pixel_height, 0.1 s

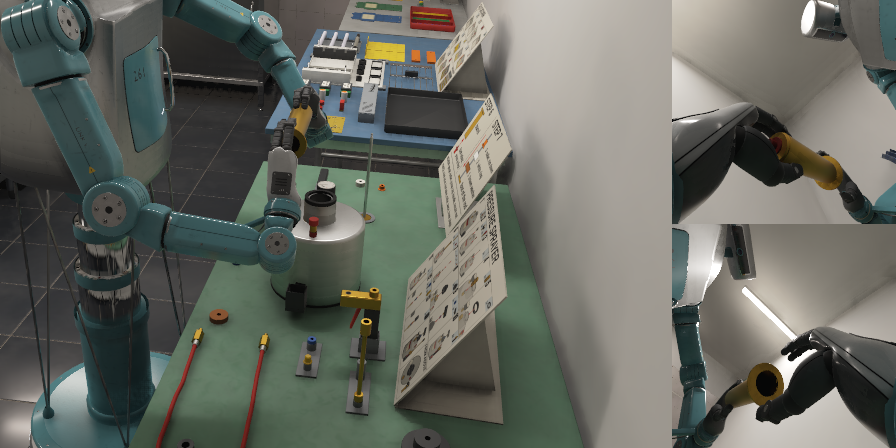R -59 508 1215, 10 -2 100, -1 -100 -2, 84, tips 15 -3 124, 24 96 125, 6 97 125. L -43 506 1391, -9 0 -100, 0 100 0, 37, tips 15 -20 124, 23 -72 125, 6 -72 125. Base. Camera 868, 3 48 88, 100 -6 0

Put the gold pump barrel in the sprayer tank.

R288144358502501499499t500500500i500500500m500500500 L299115363499500500485t502471491i498515496m500514495
